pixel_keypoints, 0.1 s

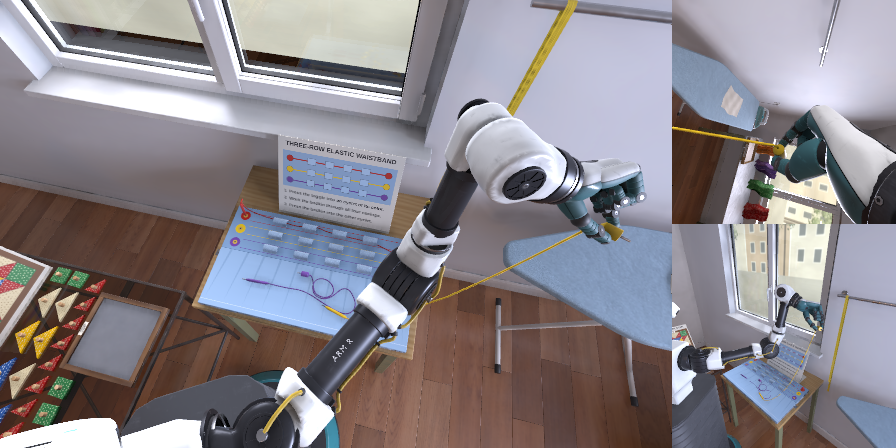R 375 5 484, 62 73 27, 67 -68 30, 5, tips 16 32 124, 16 60 126, 6 45 63, -10 43 56, -22 42 51. Base. Camera 1118, -1 -48 -88

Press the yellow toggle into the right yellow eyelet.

R734400497769510499775494495t502512497i502487495m500500500r500500500l500500500 B500500500
